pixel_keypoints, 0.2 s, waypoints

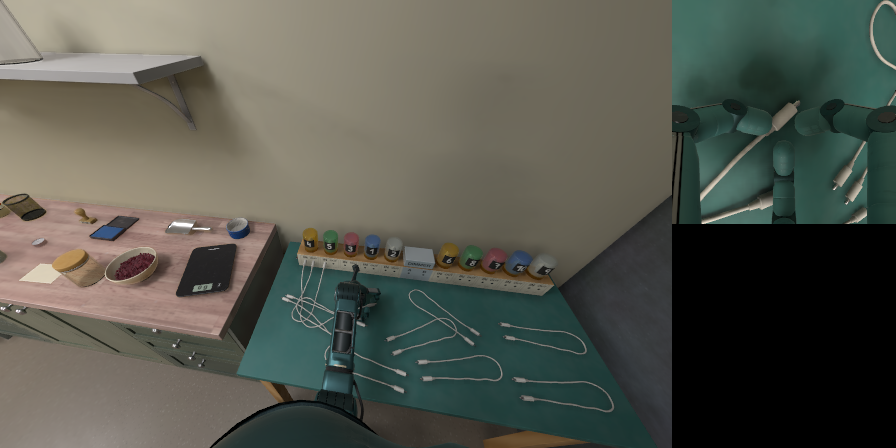R 121 291 836, 57 50 65, 60 29 -74, 22, tips 0 -20 136, 16 9 136, -17 10 137. Base. Head -23 43. Camera 801, 0 -73 -68

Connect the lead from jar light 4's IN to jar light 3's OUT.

R515605509527614513537625504t500500500i500500500m500500500 B500500500
